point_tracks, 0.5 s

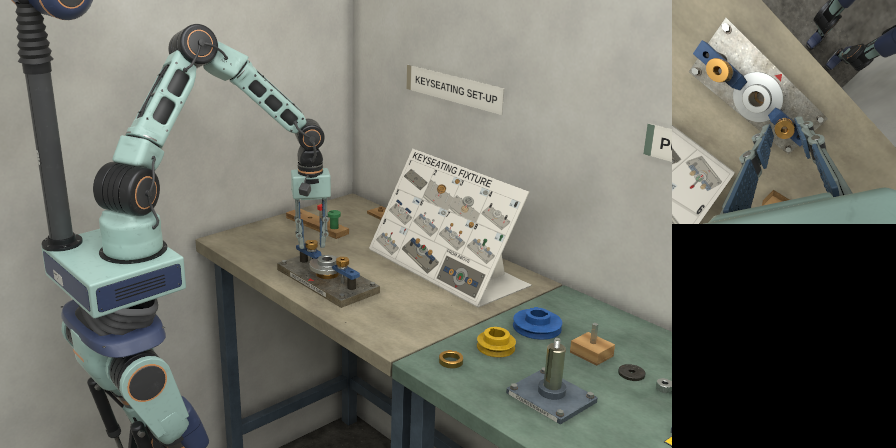R -62 38 2200, 1 92 39, -99 6 -11, 40. Base. Camera 988, -1 -92 -39
0: (310.0, 194.4, 2.154)
1: (322.6, 237.2, 2.204)
2: (299.3, 238.6, 2.197)
base: (0.000, 0.000, 0.000)

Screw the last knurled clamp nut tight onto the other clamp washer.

0: (309.7, 194.6, 2.154)
1: (319.7, 237.5, 2.203)
2: (301.5, 238.6, 2.197)
